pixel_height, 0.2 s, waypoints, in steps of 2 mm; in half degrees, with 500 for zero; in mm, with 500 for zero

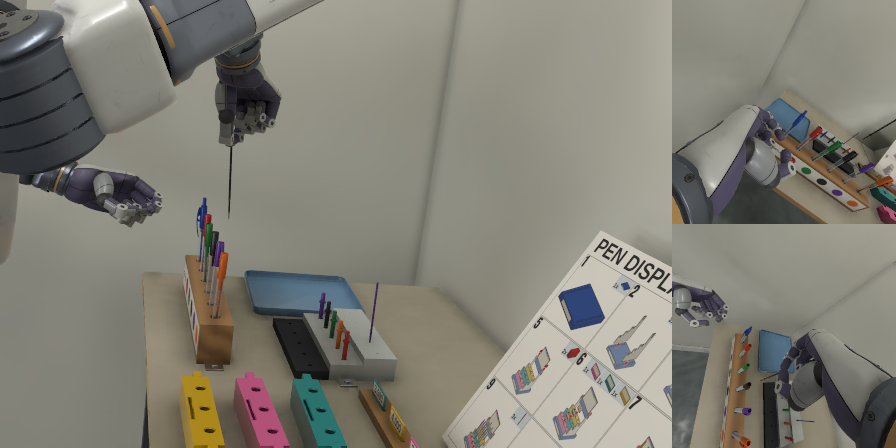R -119 201 1207, 0 100 1, 25 -1 97, 0, tips 18 38 106, 19 51 108, 6 45 63, -10 43 56, -22 42 51. L -253 342 1323, 74 38 -56, -61 0 -80, 7, tips 18 -31 106, 18 -63 108, 6 -44 74, -10 -41 66, -22 -39 60. Camera 1245, 3 23 97, 99 -13 0

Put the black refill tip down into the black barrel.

R225153518499500500500t501506497i501495497m500500500r500500500l501499501 L145216450497496496501t500500501i500500500m500500500r500500500l500500500
